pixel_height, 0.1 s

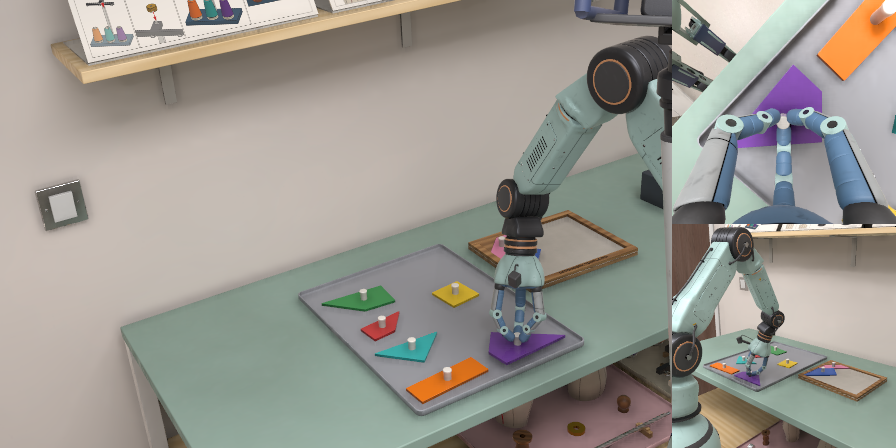R 252 930 1352, -10 93 -36, -70 19 69, 10, tips 0 -13 145, 10 6 146, -12 7 146. Base. Camera 965, -4 45 89, 100 9 0

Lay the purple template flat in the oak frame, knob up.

R516325052500501500490t500513493i483490489m517490489
